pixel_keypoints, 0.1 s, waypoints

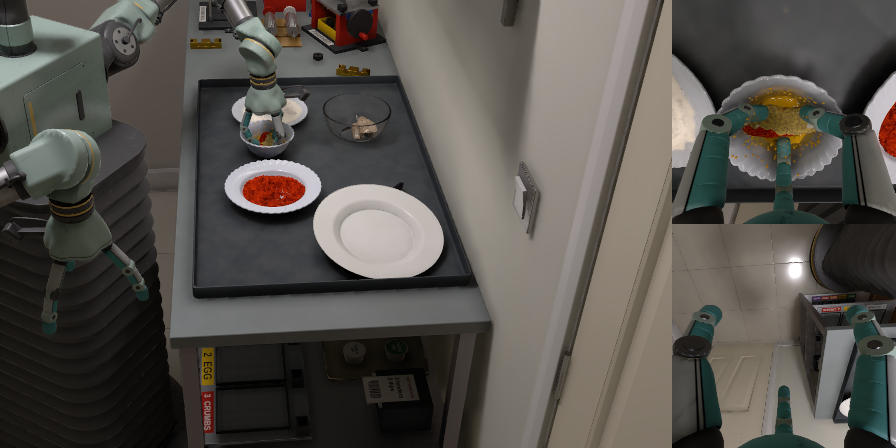R -375 104 1333, -3 81 59, 45 -51 73, 142, tips 0 -82 147, 71 41 147, -71 41 147. L -157 -196 2089, 4 80 60, 58 47 -67, 42, tips 0 29 146, 25 -14 147, -25 -15 146. Base. Camera 1108, 3 -81 -59

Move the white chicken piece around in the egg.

R241505500 L428309501441385499425367502t500502500i503498500m499500500 B500500500
